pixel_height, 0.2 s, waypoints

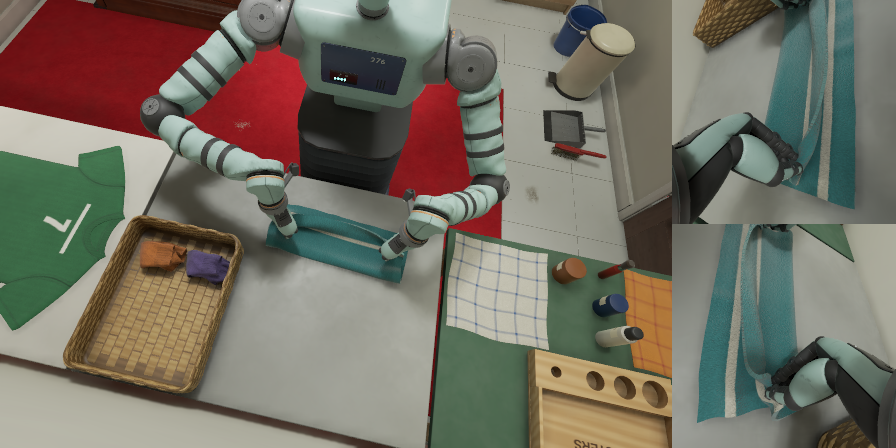R -78 848 383, -18 94 29, 50 34 -79, 0, tips 15 27 105, 18 41 105, 5 39 105. L 200 846 320, 29 94 18, 79 -34 51, 0, tips 15 -28 105, 18 -40 105, 5 -38 104. Base. Camera 883, 6 91 42, 100 -6 0

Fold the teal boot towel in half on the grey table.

R284223035500500500499t501526489i498483491m500493495 L394249037500501499500t501475489i497516491m499506496 B500500500
